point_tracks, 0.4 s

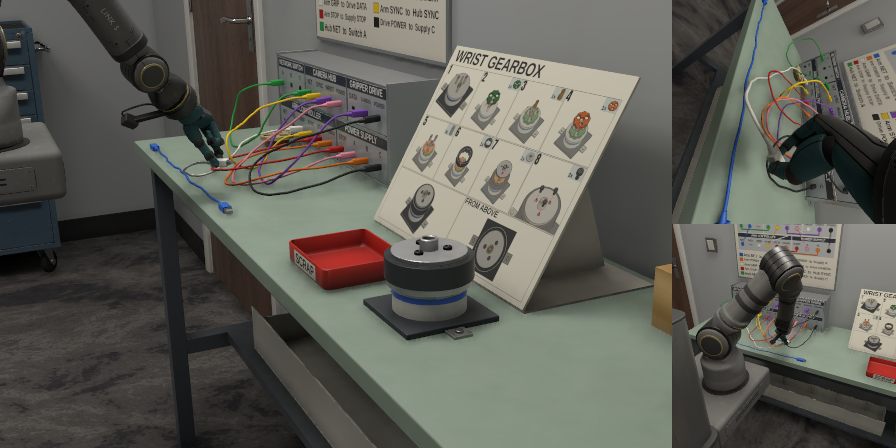R -209 -113 1583, 42 88 20, 27 -33 90, 4, tips 12 28 104, 13 51 105, 5 38 52. Base. Camera 1224, -4 -95 -30
0: (184.5, 95.8, 1.559)
1: (213.1, 160.2, 1.572)
2: (218.4, 156.5, 1.593)
3: (0.012, 0.028, 0.104)
4: (0.013, 0.051, 0.105)
5: (0.005, 0.038, 0.052)
base: (0.000, 0.000, 0.000)

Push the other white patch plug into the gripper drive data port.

0: (175.9, 79.0, 1.557)
1: (208.4, 141.2, 1.588)
2: (209.2, 138.3, 1.607)
3: (0.015, 0.053, 0.093)
4: (0.018, 0.027, 0.093)
